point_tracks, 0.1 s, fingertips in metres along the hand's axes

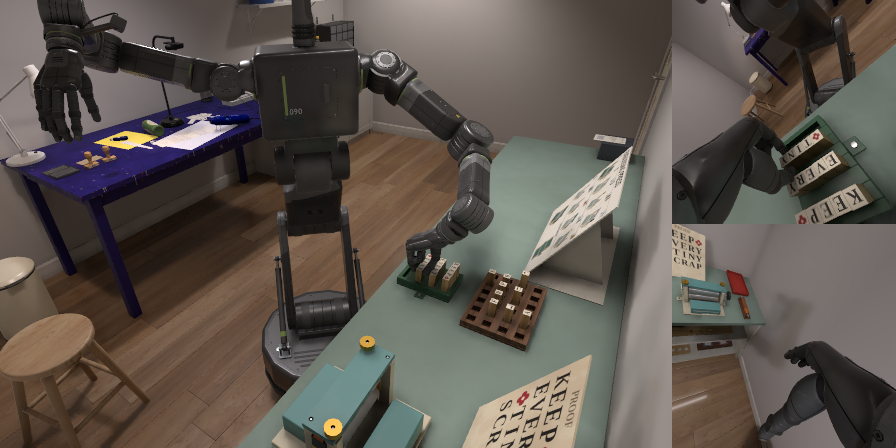R -491 -194 816, 4 85 52, 13 51 -85, 96, tips 15 -12 123, 21 106 124, 4 106 125, -13 107 122, -28 104 102. L 217 118 1072, -4 90 44, 83 27 -49, 9, tips 15 -31 124, 16 -64 126, 7 -45 62, -10 -42 56, -22 -42 51. Base. Camera 722, -3 -85 -52
0: (61.7, 59.5, 0.754)
1: (95.2, 115.6, 0.865)
2: (72.8, 133.9, 0.767)
3 thumb: (0.015, -0.012, 0.123)
4 index: (0.021, 0.106, 0.124)
5 middle: (0.004, 0.106, 0.125)
6 ring: (-0.013, 0.107, 0.122)
7 little: (-0.028, 0.104, 0.102)
10: (425.4, 227.1, 1.019)
11: (424.4, 270.4, 1.065)
12: (414.2, 266.8, 1.079)
13 thumb: (0.015, -0.031, 0.124)
14 index: (0.016, -0.064, 0.126)
15 middle: (0.007, -0.045, 0.062)
16 ring: (-0.010, -0.042, 0.056)
17 little: (-0.022, -0.042, 0.051)
base: (0.000, 0.000, 0.000)

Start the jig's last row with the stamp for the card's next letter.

0: (61.6, 59.6, 0.754)
1: (95.2, 115.7, 0.865)
2: (72.7, 134.0, 0.767)
10: (425.9, 223.6, 1.013)
11: (425.0, 267.3, 1.060)
12: (414.6, 263.7, 1.073)
13 thumb: (0.015, -0.030, 0.124)
14 index: (0.015, -0.064, 0.126)
15 middle: (0.007, -0.045, 0.065)
16 ring: (-0.010, -0.041, 0.057)
17 little: (-0.022, -0.042, 0.050)
